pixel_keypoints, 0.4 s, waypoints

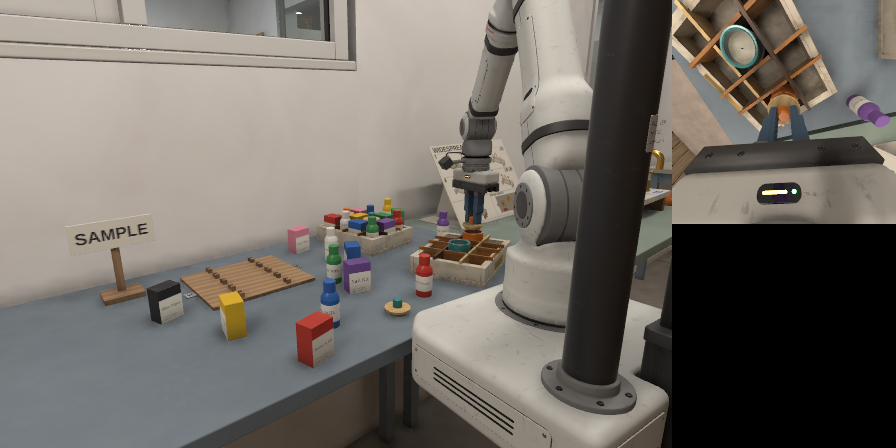R 342 -14 1061, 3 97 25, -43 -22 88, 17. Base. Camera 368, -3 -97 -25

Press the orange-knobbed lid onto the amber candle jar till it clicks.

R637428504637500511631498497 B500500500
